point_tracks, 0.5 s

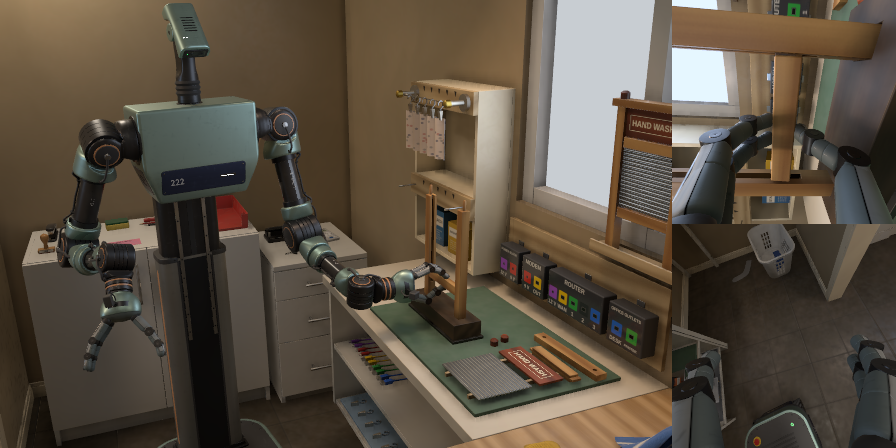R -464 296 1420, 19 92 -33, -98 18 -6, 126, tips 0 -80 143, 12 79 144, -12 79 144. L 283 155 1733, 94 -9 32, -1 96 28, 18, tips 0 17 144, 12 -17 146, -12 -18 146. Base. Camera 803, -3 -95 -30
0: (119.6, 304.7, 1.460)
1: (157.1, 350.9, 1.424)
2: (90.7, 363.9, 1.416)
3: (0.000, -0.080, 0.143)
4: (0.012, 0.079, 0.144)
5: (-0.012, 0.079, 0.144)
10: (399.8, 285.9, 1.694)
11: (440.1, 287.2, 1.739)
12: (440.8, 274.0, 1.728)
13: (0.000, 0.017, 0.144)
14: (0.012, -0.017, 0.146)
15: (-0.012, -0.018, 0.146)
base: (0.000, 0.000, 0.000)

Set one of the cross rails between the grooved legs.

0: (119.6, 304.6, 1.460)
1: (157.1, 350.9, 1.425)
2: (90.8, 363.8, 1.416)
4: (0.012, 0.079, 0.143)
10: (399.7, 290.8, 1.699)
11: (440.1, 289.6, 1.741)
12: (440.5, 281.6, 1.734)
13: (0.000, -0.007, 0.133)
14: (0.012, 0.002, 0.137)
15: (-0.012, 0.002, 0.138)
